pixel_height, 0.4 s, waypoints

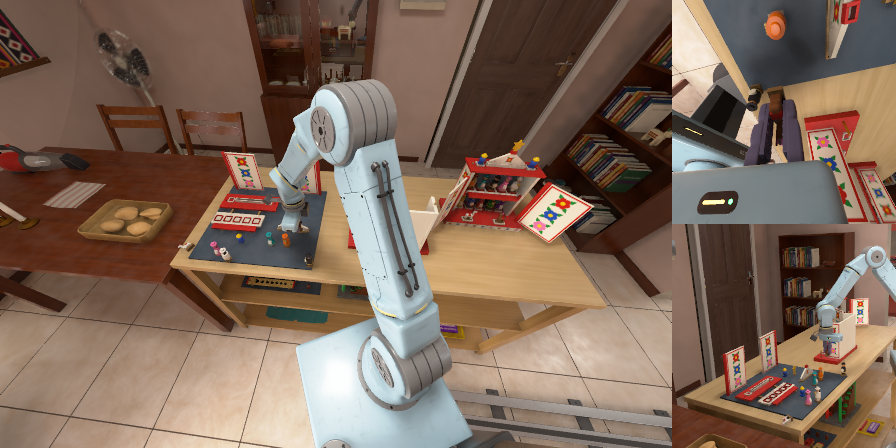R -128 567 489, 0 100 0, 11 0 99, 12. Base. Head -19 49. Camera 710, 0 76 65, 100 0 0

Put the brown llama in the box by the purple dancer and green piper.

R329189232500500500488 B500500500
